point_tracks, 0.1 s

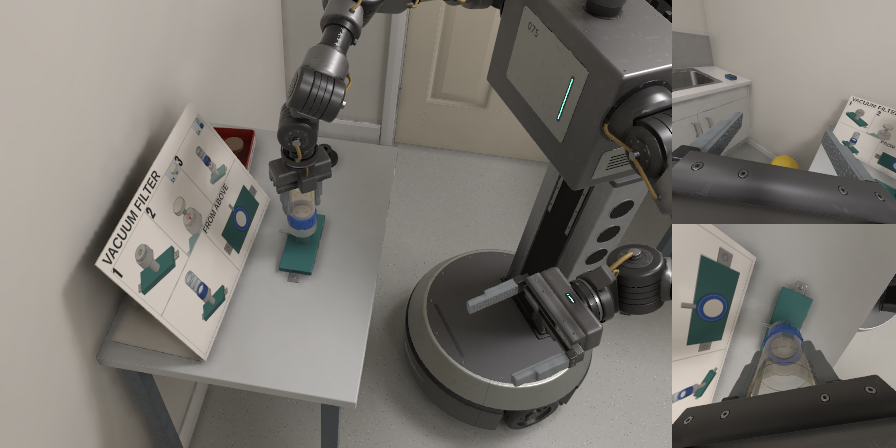R -69 -42 1327, -2 64 77, 91 -31 28, 54. L 214 153 875, -92 38 -9, -34 -68 65, 110. Base. Camera 1133, 2 -64 -77
0: (299.0, 159.7, 1.235)
1: (283.4, 207.7, 1.317)
2: (317.3, 196.7, 1.338)
10: (577.0, 303.3, 0.886)
11: (473.1, 301.3, 0.918)
12: (522.2, 379.3, 0.833)
base: (0.000, 0.000, 0.000)

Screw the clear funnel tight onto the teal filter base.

0: (298.4, 159.8, 1.236)
1: (284.5, 201.1, 1.330)
2: (316.3, 203.4, 1.327)
10: (576.8, 303.2, 0.887)
11: (472.9, 301.1, 0.918)
12: (522.1, 379.1, 0.833)
